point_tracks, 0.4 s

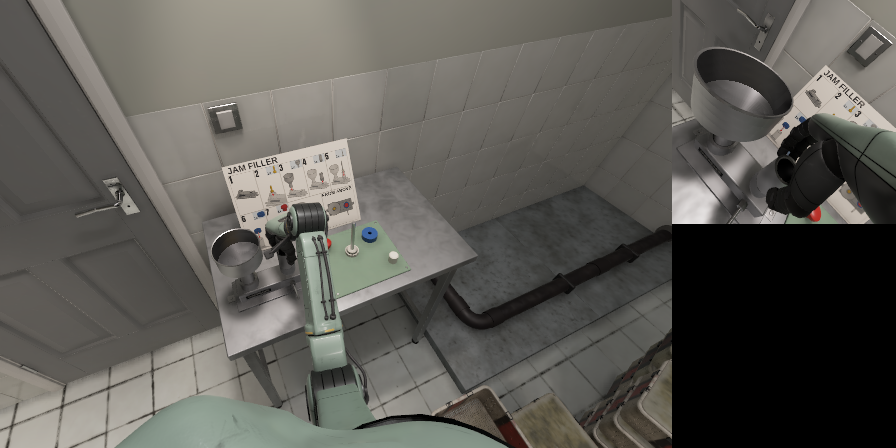R -148 81 885, 1 67 74, -59 -59 55, 49, tips 20 22 149, 31 90 150, 8 90 150, -13 49 76. Base. Head 45 48. Camera 853, 0 -67 -74
0: (277.4, 223.0, 0.796)
1: (289.7, 259.0, 0.867)
2: (277.7, 243.5, 0.904)
3: (0.020, 0.022, 0.149)
4: (0.031, 0.090, 0.150)
5: (0.008, 0.090, 0.150)
6: (-0.013, 0.049, 0.076)
base: (0.000, 0.000, 0.000)
head: (0.779, 0.837)

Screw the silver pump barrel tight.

0: (277.5, 222.5, 0.797)
1: (294.6, 253.6, 0.878)
2: (272.4, 248.1, 0.892)
6: (-0.013, 0.048, 0.079)
head: (0.777, 0.837)
